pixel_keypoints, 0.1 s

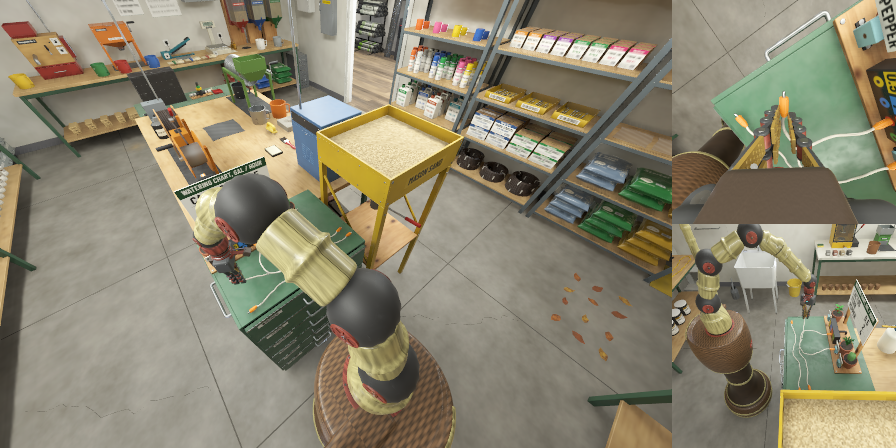R -379 211 891, 1 65 76, -19 -74 64, 11. Base. Camera 906, 0 -65 -76

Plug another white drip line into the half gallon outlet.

R392550513403577515403570507 B500500500
